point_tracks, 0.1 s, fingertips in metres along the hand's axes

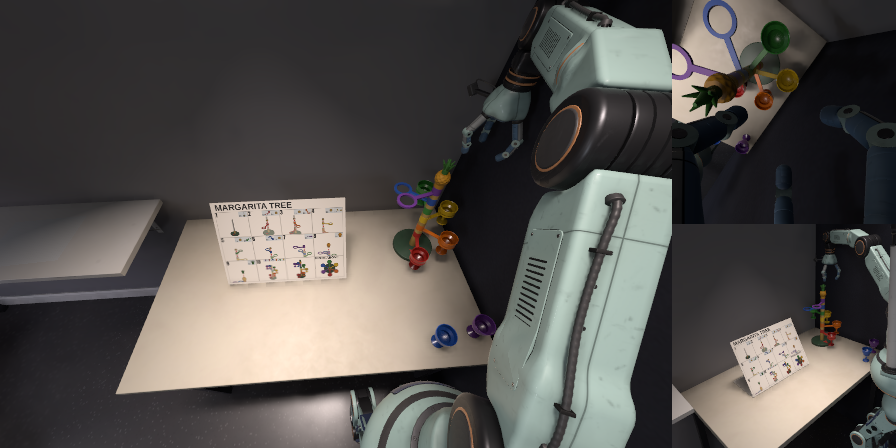R 388 -203 628, 0 61 79, 99 -11 8, 78, tips 0 -47 147, 41 23 146, -41 23 147. Base. Camera 802, 0 -62 -79
0: (508.1, 99.4, 0.533)
1: (464.5, 147.4, 0.624)
2: (499.4, 144.5, 0.632)
3 thumb: (0.000, -0.047, 0.147)
4 index: (0.041, 0.023, 0.146)
5 middle: (-0.041, 0.023, 0.147)
base: (0.000, 0.000, 0.000)

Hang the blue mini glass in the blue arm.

0: (528.8, 87.2, 0.477)
1: (477.9, 142.2, 0.568)
2: (515.9, 139.0, 0.575)
3 thumb: (0.000, -0.048, 0.146)
4 index: (0.040, 0.023, 0.146)
5 middle: (-0.040, 0.023, 0.147)
